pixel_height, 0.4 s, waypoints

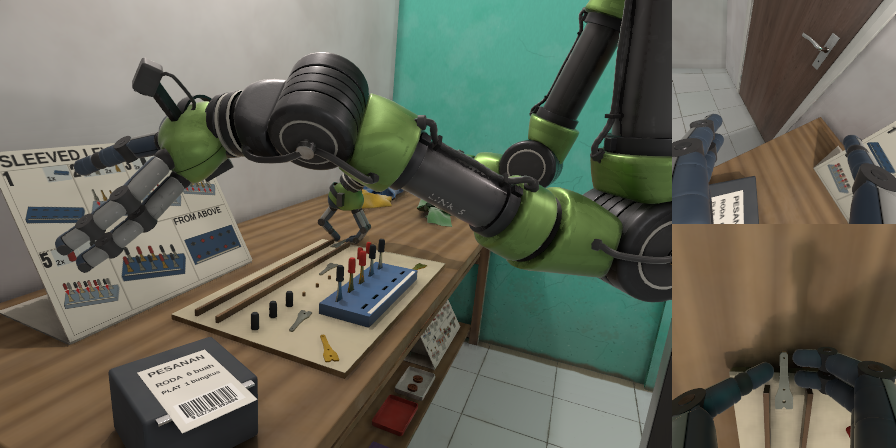R 33 355 1113, 0 100 0, 93 0 -36, 18, tips 0 -19 130, 12 17 131, -12 17 130. L -229 103 422, -84 50 -19, -39 -32 86, 126, tips 0 75 145, 12 -74 147, -12 -74 147. Base. Camera 364, 1 27 96, 100 -4 0

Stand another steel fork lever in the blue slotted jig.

R343241008500500500489t500505500i500495500m500495500 L086200261i500500500 B500500500
